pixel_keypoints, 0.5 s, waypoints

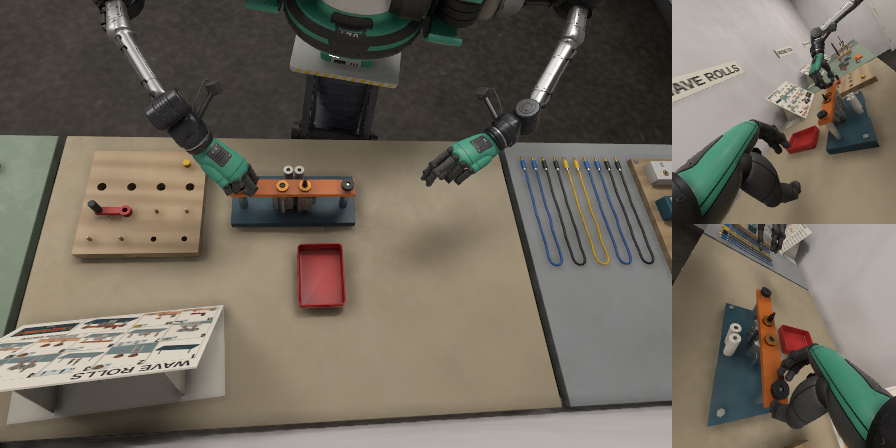R -219 -94 879, -8 38 92, 87 48 -13, 37, tips 14 21 124, 24 72 125, 6 72 125, -10 41 62, -21 39 57. L 228 -107 890, -50 57 65, 69 -19 70, 50, tips 15 -14 124, 24 -79 126, 6 -79 126, -10 -41 66, -22 -39 59. Base. Camera 924, 9 -40 -91

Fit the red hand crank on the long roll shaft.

R373380458374416465396439460t500498500i499502500m501502500r500500504l500500503 L637373500607426503589431497t500500500i500499500r500500500l500500500 B500500500
